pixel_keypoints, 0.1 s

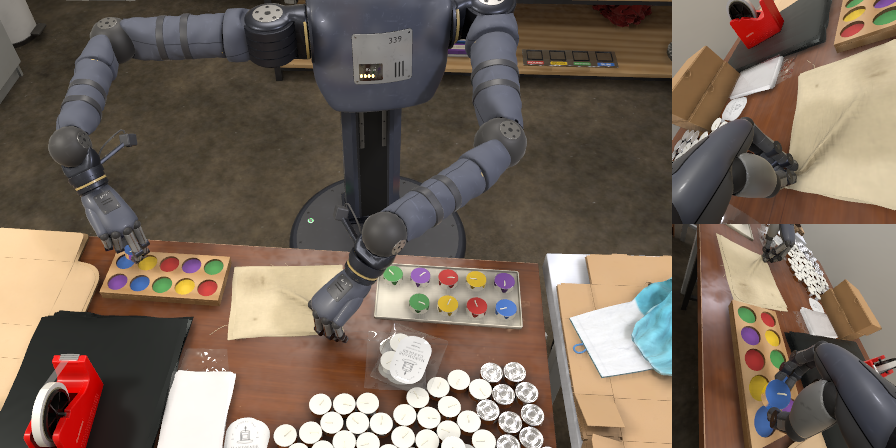R -394 47 1269, 1 72 69, 68 50 -53, 31, tips 14 24 124, 24 71 126, 6 69 125, -10 42 57, -22 41 52. L -6 181 1188, 5 65 76, 83 -45 33, 0, tips 15 -40 125, 24 -51 126, 4 -49 125, -12 -47 122, -28 -49 110. Base. Camera 1032, -5 -65 -76

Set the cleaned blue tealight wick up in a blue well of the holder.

R262477502280530504289545511t501509498i499495499m500497499r499501499l500500499 L492591500t502480492i496512496m500504498r500500500l500499500 B500500500
